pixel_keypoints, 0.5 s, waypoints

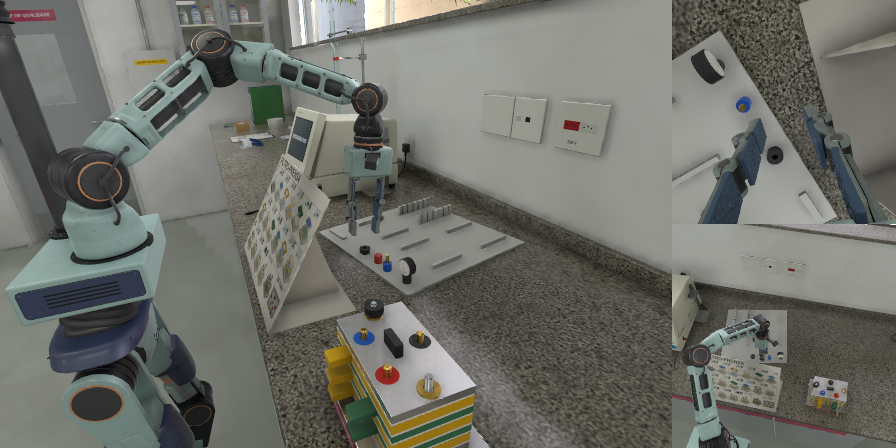R 67 1 871, -2 93 36, -96 9 -27, 45. Base. Camera 498, -7 -91 -41

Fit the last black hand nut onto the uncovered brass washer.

R526449617532506634523521599
